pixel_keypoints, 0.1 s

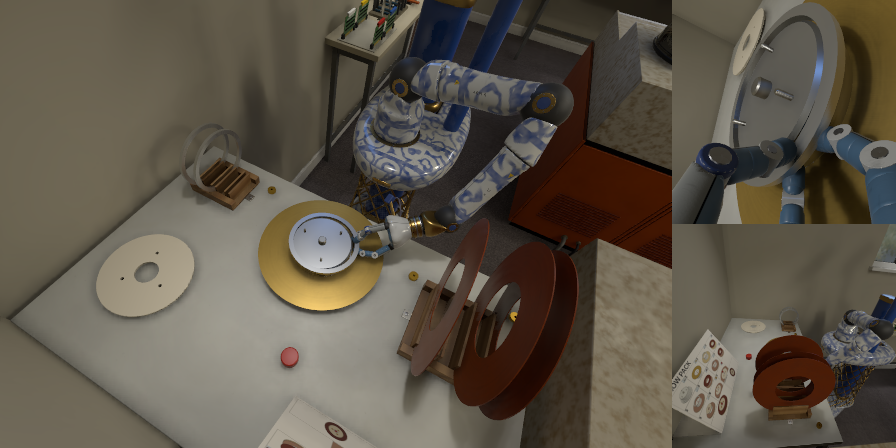R 56 45 875, -96 23 15, 25 51 82, 20, tips 0 2 141, 17 20 148, -17 19 148. Base. Camera 810, 8 -56 -82

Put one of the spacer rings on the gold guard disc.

R561507498518520506520527498t500512491i499490498m500491498 B500500500
